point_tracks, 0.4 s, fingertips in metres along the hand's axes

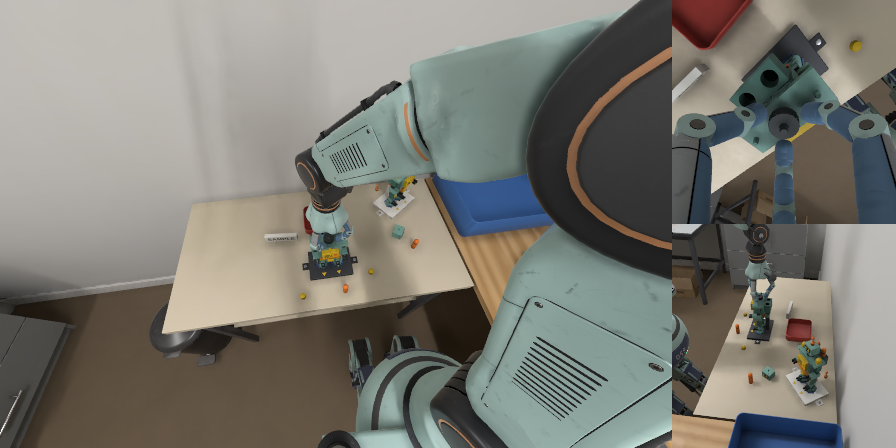R -20 34 591, 0 53 85, 44 76 -47, 36, tips 0 -26 146, 23 13 146, -23 13 146. Base. Camera 705, 0 -53 -85
0: (325.8, 209.8, 0.489)
1: (323.1, 227.9, 0.604)
2: (332.1, 244.6, 0.577)
3 thumb: (0.000, -0.026, 0.146)
4 index: (0.023, 0.013, 0.146)
5 middle: (-0.023, 0.013, 0.146)
base: (0.000, 0.000, 0.000)

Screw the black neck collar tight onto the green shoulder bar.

0: (325.8, 209.9, 0.488)
1: (324.0, 229.6, 0.601)
2: (331.1, 242.9, 0.580)
3 thumb: (0.000, -0.021, 0.146)
4 index: (0.018, 0.011, 0.146)
5 middle: (-0.014, 0.008, 0.146)
